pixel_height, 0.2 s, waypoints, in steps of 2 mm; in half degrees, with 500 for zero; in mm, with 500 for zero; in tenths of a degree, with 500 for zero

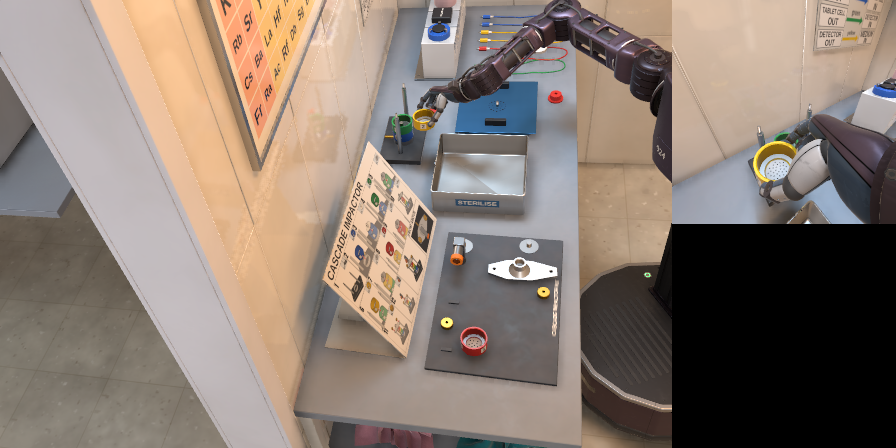R 47 1239 1500, -61 75 -27, -40 0 92, 35, tips 14 7 105, 13 71 106, 5 37 53, -9 36 47, -18 35 43. Base. Camera 2142, -11 73 67, 99 15 0

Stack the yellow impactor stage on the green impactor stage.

R416103452500514500485t501519498i502481498m500500501r500499500l500500500 B500500500
